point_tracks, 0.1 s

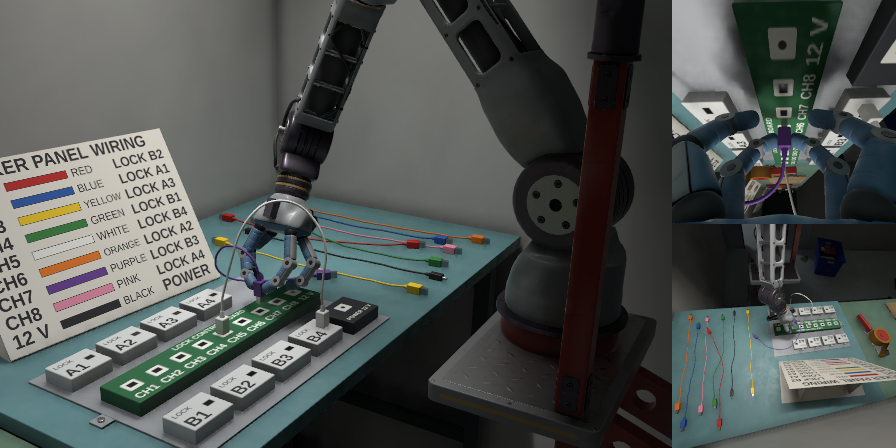R -112 99 1230, -25 96 -12, 85 16 -50, 47, tips 18 -31 131, 18 32 130, -18 14 145, -18 -13 145. Base. Camera 533, 1 -95 -31
0: (284.9, 213.0, 1.244)
1: (249.3, 280.1, 1.247)
2: (282.7, 288.5, 1.214)
3: (0.018, -0.031, 0.131)
4: (0.018, 0.032, 0.130)
5: (-0.018, 0.014, 0.145)
6: (-0.018, -0.013, 0.145)
base: (0.000, 0.000, 0.000)

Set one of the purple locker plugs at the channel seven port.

0: (285.6, 214.9, 1.245)
1: (249.3, 281.6, 1.248)
2: (282.6, 290.4, 1.214)
5: (-0.018, 0.001, 0.139)
6: (-0.018, 0.000, 0.139)
